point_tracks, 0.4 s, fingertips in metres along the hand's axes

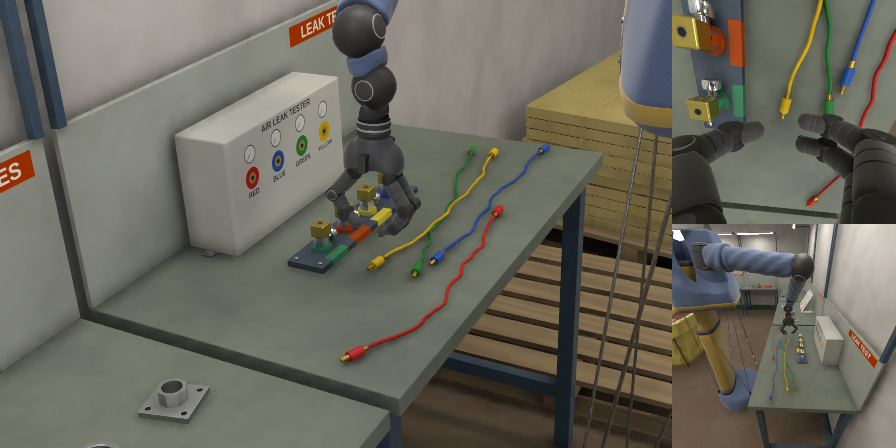R 67 9 1726, 1 92 38, 89 17 -43, 38, tips 0 -35 160, 15 25 160, -15 25 160. Base. Camera 852, -7 -90 -44
0: (372.5, 165.1, 1.680)
1: (357.9, 225.4, 1.738)
2: (386.8, 230.8, 1.713)
3 thumb: (0.000, -0.035, 0.160)
4 index: (0.015, 0.025, 0.160)
5 middle: (-0.015, 0.025, 0.160)
base: (0.000, 0.000, 0.000)

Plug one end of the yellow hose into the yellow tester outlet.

0: (371.3, 176.3, 1.689)
1: (361.3, 236.3, 1.746)
2: (384.3, 240.4, 1.726)
3 thumb: (0.000, -0.025, 0.158)
4 index: (0.015, 0.023, 0.160)
5 middle: (-0.015, 0.023, 0.160)
